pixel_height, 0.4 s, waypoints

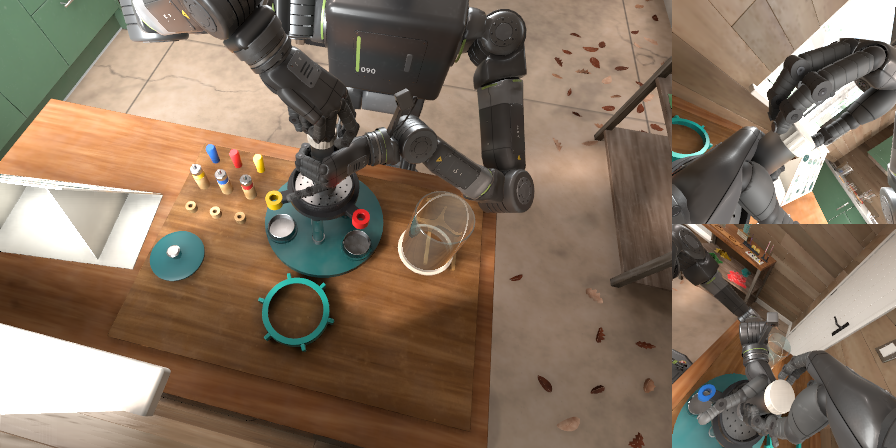R -18 432 379, -1 100 1, 94 1 -33, 51, tips 15 14 124, 24 80 125, 6 80 126, -10 40 66, -22 39 59. L -75 498 398, -94 3 35, 35 1 94, 42, tips 15 25 115, 20 -33 76, 6 -31 74, -8 -27 72, -29 -116 93. Base. Camera 755, 1 89 45, 100 -1 0

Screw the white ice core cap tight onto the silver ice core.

R320130322499439499501t500500500i500500500m500500500r500500500l500500500 L289147257500500500502t500501500i500498495m500498492r500498494l500500500
